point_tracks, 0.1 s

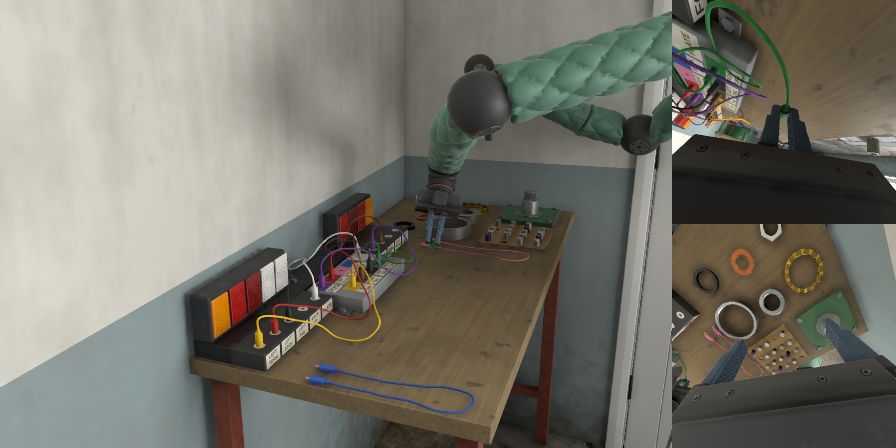R 429 -257 1962, 3 95 30, 74 -22 63, 110. L 239 38 1594, -19 93 -32, 98 17 -9, 12. Camera 604, -3 -95 -30
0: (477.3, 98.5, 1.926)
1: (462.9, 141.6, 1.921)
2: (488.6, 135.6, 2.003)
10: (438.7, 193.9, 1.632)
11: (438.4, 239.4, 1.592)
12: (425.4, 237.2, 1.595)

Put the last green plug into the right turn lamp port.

0: (477.7, 98.1, 1.925)
1: (463.3, 141.2, 1.920)
2: (489.1, 135.2, 2.002)
10: (442.0, 172.2, 1.610)
11: (432.7, 219.2, 1.599)
12: (425.2, 216.8, 1.597)
